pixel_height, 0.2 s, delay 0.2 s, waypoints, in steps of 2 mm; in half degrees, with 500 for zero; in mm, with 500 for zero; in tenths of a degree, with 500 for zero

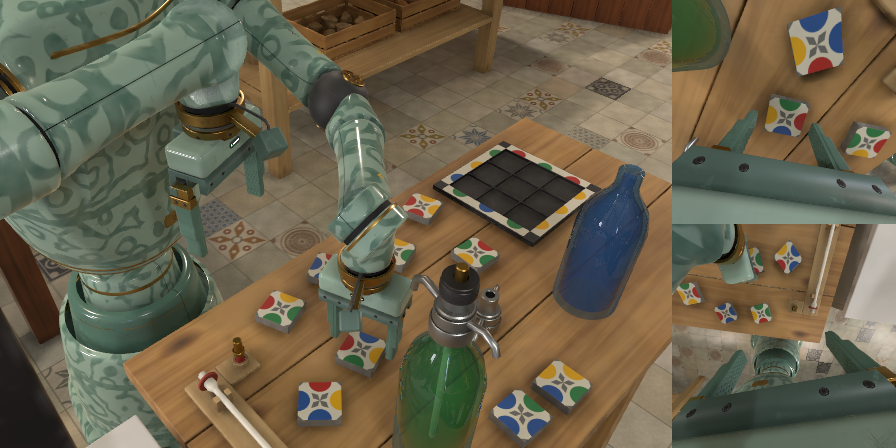R -129 458 549, 0 100 0, -44 0 -90, 110. L 34 664 530, 0 100 0, -89 0 46, 72. Base. Camera 1465, 0 65 76, 100 1 0

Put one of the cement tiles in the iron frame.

R227213503 L361346390500500500500
